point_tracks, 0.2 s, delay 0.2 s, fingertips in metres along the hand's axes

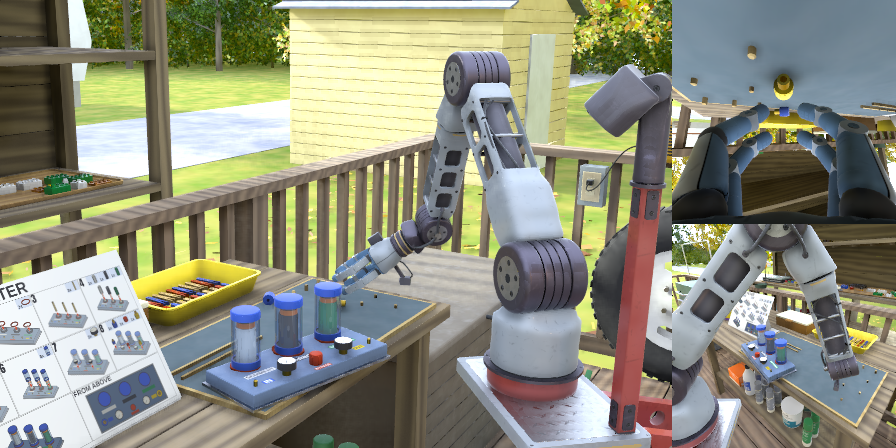R 19 132 1907, -81 52 26, -15 25 -96, 31, tips 18 -24 147, 18 23 147, -18 23 147, -18 -23 146. Base. Camera 670, 1 -97 -24
0: (385.1, 252.8, 1.876)
1: (344.5, 275.7, 1.932)
2: (341.4, 282.5, 1.883)
3 thumb: (0.018, -0.024, 0.147)
4 index: (0.018, 0.023, 0.147)
5 middle: (-0.018, 0.023, 0.147)
6 ring: (-0.018, -0.023, 0.146)
base: (0.000, 0.000, 0.000)

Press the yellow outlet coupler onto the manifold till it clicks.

0: (382.3, 266.3, 1.885)
1: (341.7, 289.1, 1.938)
2: (338.9, 295.4, 1.894)
3 thumb: (0.019, -0.019, 0.147)
4 index: (0.018, 0.020, 0.147)
5 middle: (-0.018, 0.020, 0.147)
6 ring: (-0.018, -0.020, 0.146)
